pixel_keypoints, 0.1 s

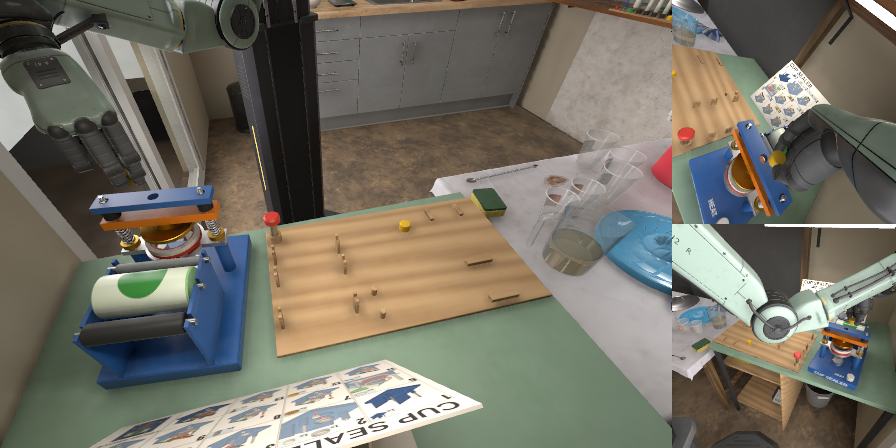R -321 -80 471, 2 72 69, 66 51 -55, 13, tips 19 39 148, 31 77 150, 8 67 149, -14 52 68. Camera 1328, -1 -72 -69

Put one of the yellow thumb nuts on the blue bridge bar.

R209315503259428495262436511t502512496i498489497m500498499r500499500
